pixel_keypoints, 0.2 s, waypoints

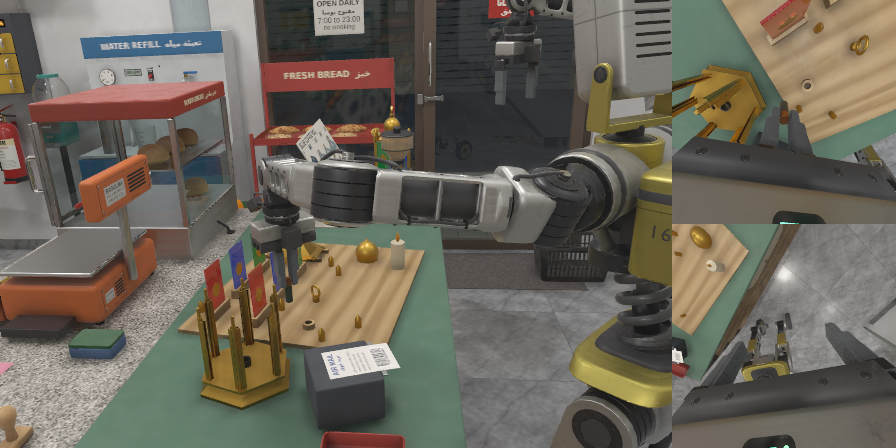R 411 -292 1289, 5 94 34, 76 -26 60, 110. L -92 105 1074, 5 94 34, 87 -21 45, 13. Base. Camera 603, -5 -94 -34

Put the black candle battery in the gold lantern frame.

R681226501 L431469459442560459432565462 B500500500
